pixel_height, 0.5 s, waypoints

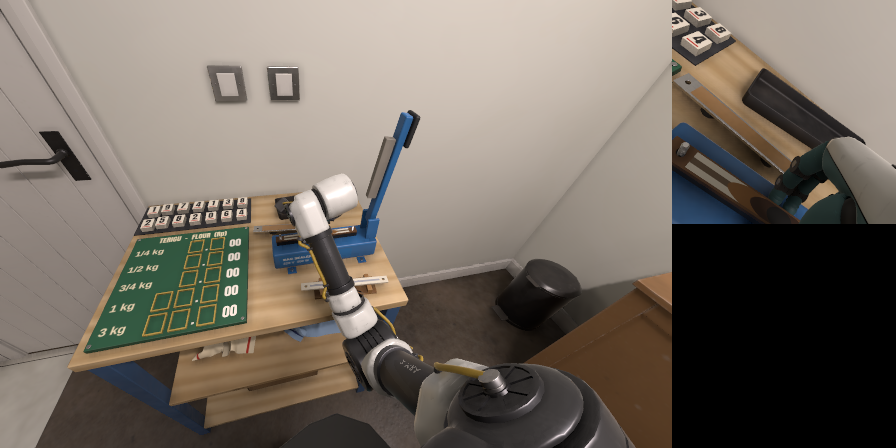R -25 475 491, 0 100 0, -24 0 97, 16, tips 15 31 124, 23 62 125, 6 62 125, -9 41 57, -21 40 52. Base. Head -35 37. Camera 555, 4 67 75, 100 -5 0

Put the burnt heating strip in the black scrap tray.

R317229093500500500485t501512497i499495498m500494498r499503498l500502500 B500500500
